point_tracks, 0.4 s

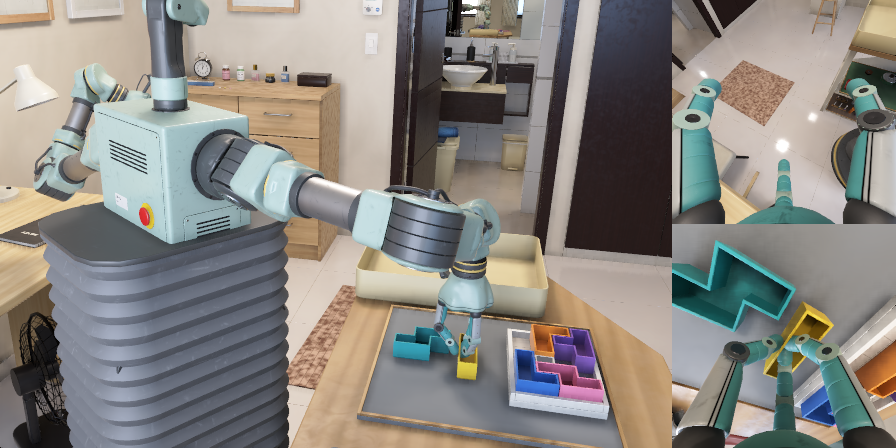R 227 224 1188, -2 94 34, 98 9 -20, 0, tips 0 -9 146, 6 5 146, -6 5 146. L -452 -265 1818, 77 46 44, 51 -5 -86, 142, tips 0 82 147, 71 -41 147, -71 -41 147. Base. Camera 655, 2 -94 -34
0: (465.7, 286.9, 1.147)
1: (454.6, 346.3, 1.190)
2: (465.8, 347.7, 1.186)
3: (0.000, -0.009, 0.146)
4: (0.006, 0.005, 0.146)
5: (-0.006, 0.005, 0.146)
10: (132.4, 104.1, 1.765)
11: (181.0, 121.9, 1.748)
12: (163.3, 132.2, 1.887)
13: (0.000, 0.082, 0.147)
14: (0.071, -0.041, 0.147)
15: (-0.071, -0.041, 0.147)
base: (0.000, 0.000, 0.000)

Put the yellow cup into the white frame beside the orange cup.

0: (470.6, 263.7, 1.133)
1: (457.5, 324.4, 1.177)
2: (472.1, 326.2, 1.172)
3: (0.000, 0.006, 0.138)
4: (-0.010, -0.007, 0.134)
5: (0.012, -0.008, 0.134)
10: (132.3, 104.1, 1.765)
11: (180.9, 121.9, 1.748)
12: (163.3, 132.2, 1.887)
